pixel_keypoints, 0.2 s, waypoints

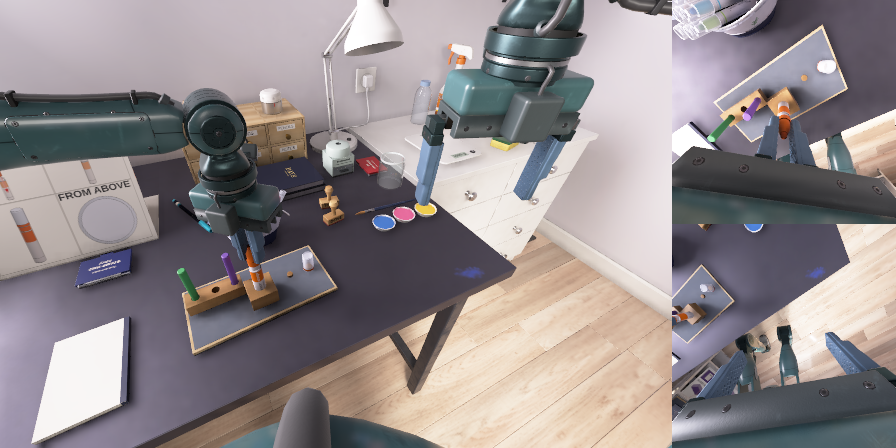R 159 -39 326, 0 76 65, 100 -6 7, 110. L -134 46 454, 1 77 64, 96 17 -22, 15. Base. Camera 1194, 0 -76 -65

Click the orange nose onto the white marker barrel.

L398451507423547508408541504
